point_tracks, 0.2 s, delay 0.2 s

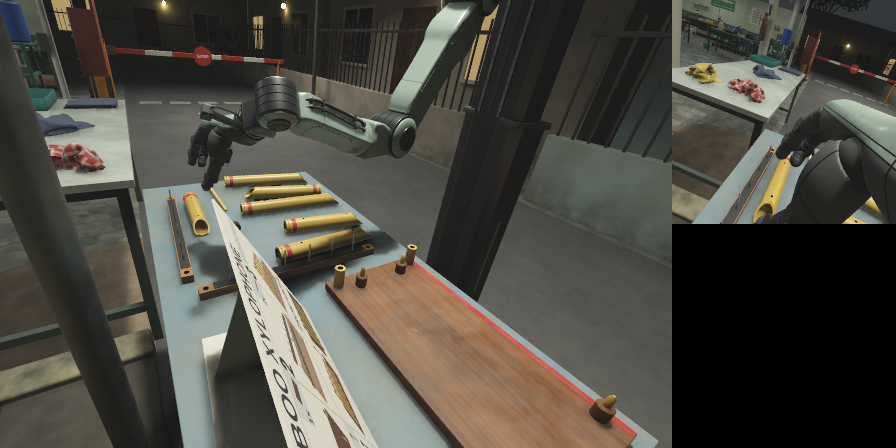R -289 -116 697, -52 74 44, -47 -67 58, 68, tips 20 11 149, 31 97 150, 8 101 150, -14 48 80. Base. Camera 463, 9 -88 -48
0: (221.9, 121.1, 0.645)
1: (206.5, 181.5, 0.672)
2: (197.2, 158.1, 0.723)
3: (0.020, 0.011, 0.149)
4: (0.031, 0.097, 0.150)
5: (0.008, 0.101, 0.150)
6: (-0.014, 0.048, 0.080)
base: (0.000, 0.000, 0.000)

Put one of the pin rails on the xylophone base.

0: (193.7, 126.4, 0.663)
1: (186.9, 184.4, 0.696)
2: (168.4, 170.1, 0.713)
3: (0.020, 0.027, 0.149)
4: (0.031, 0.085, 0.150)
5: (0.008, 0.088, 0.150)
